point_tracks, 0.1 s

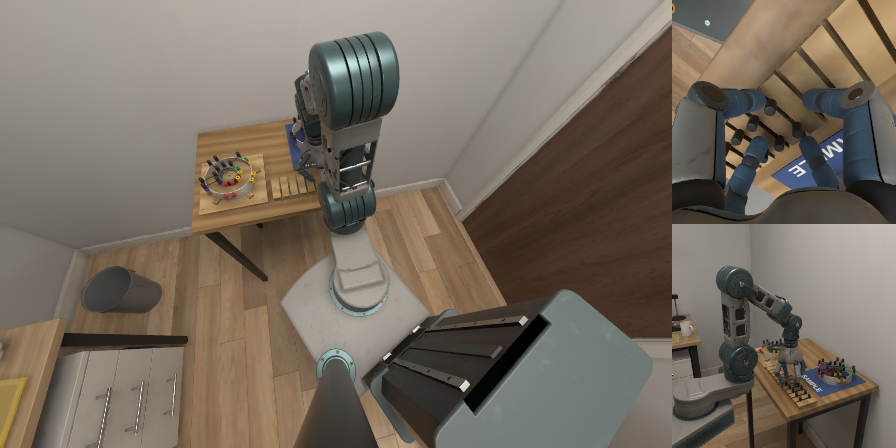R -50 -172 782, 3 45 89, -23 -86 45, 58, tips 0 -38 158, 39 0 158, 0 38 157, -39 0 158. Base. Camera 651, 0 -46 -89
0: (317.0, 148.1, 0.675)
1: (322.9, 182.6, 0.764)
2: (318.4, 165.5, 0.799)
3: (0.000, -0.038, 0.158)
4: (0.039, 0.000, 0.158)
5: (0.000, 0.038, 0.157)
6: (-0.039, 0.000, 0.158)
base: (0.000, 0.000, 0.000)

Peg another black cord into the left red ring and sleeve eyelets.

0: (317.1, 149.6, 0.680)
1: (323.0, 183.7, 0.770)
2: (318.5, 166.6, 0.805)
4: (0.038, 0.000, 0.158)
5: (0.000, 0.039, 0.158)
6: (-0.038, 0.000, 0.158)
